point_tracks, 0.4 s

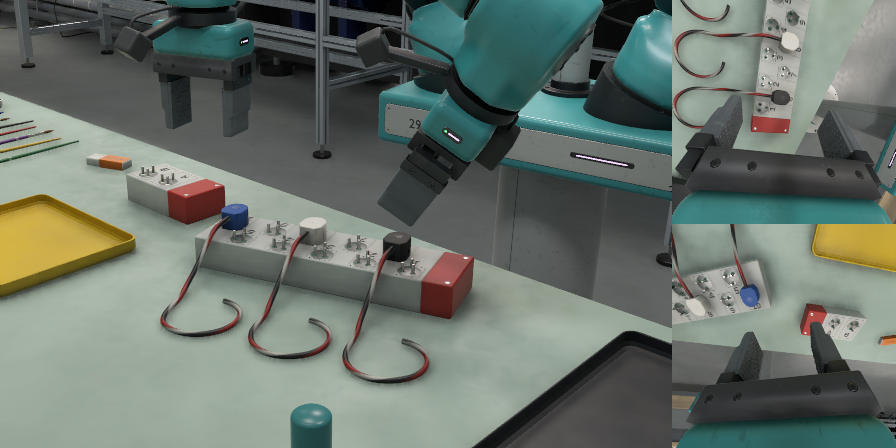R -139 -114 960, -1 93 37, -92 -16 37, 60. L 79 -45 828, -42 62 66, 40 -53 75, 94. Camera 403, 1 -92 -38
0: (201.1, 3.6, 0.915)
1: (238.5, 121.6, 0.945)
2: (174.0, 112.9, 0.975)
10: (488.8, 81.2, 0.749)
11: (438.7, 145.8, 0.871)
12: (398.4, 206.2, 0.786)

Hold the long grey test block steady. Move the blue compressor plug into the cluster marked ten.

0: (182.6, -33.5, 0.929)
1: (220.0, 84.0, 0.959)
2: (157.0, 76.3, 0.989)
10: (535.2, 58.4, 0.730)
11: (477.7, 127.4, 0.853)
12: (440.6, 187.6, 0.768)
